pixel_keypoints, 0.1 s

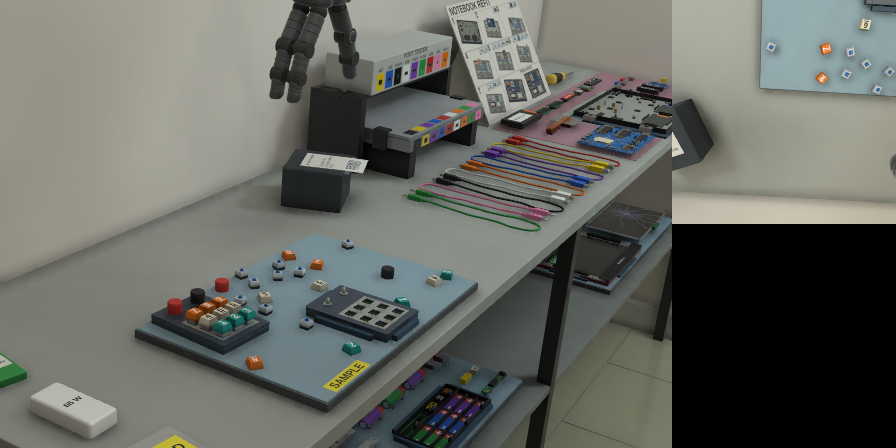R -25 -223 1541, -6 93 37, -52 29 -80, 152, tips 0 -92 177, 15 90 178, -15 90 178. Base. Camera 654, 7 -93 -37

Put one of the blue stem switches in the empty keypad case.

R491159502514263502455291502t500500500i500500500m500500500 B501515514
